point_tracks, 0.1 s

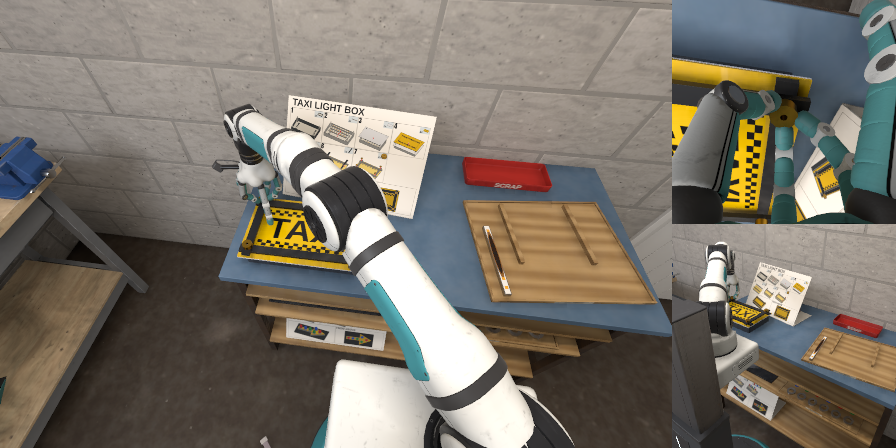R -210 -79 942, 0 59 80, 80 -49 36, 20, tips 0 -18 146, 89 -29 145, 11 14 146, -10 15 146, -89 -29 145. Base. Head 8 53. Camera 796, 0 -60 -80
0: (254.1, 164.9, 0.845)
1: (256.2, 198.7, 0.935)
2: (268.3, 192.4, 0.949)
3: (0.000, -0.018, 0.146)
4: (0.089, -0.029, 0.145)
5: (0.011, 0.014, 0.146)
6: (-0.010, 0.015, 0.146)
7: (-0.089, -0.029, 0.145)
base: (0.000, 0.000, 0.000)
head: (0.140, 0.926)

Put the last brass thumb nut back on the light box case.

0: (254.4, 165.7, 0.847)
1: (258.3, 196.9, 0.942)
2: (267.1, 195.6, 0.945)
3: (0.000, -0.005, 0.138)
5: (0.004, 0.005, 0.140)
6: (-0.004, 0.003, 0.139)
head: (0.138, 0.926)
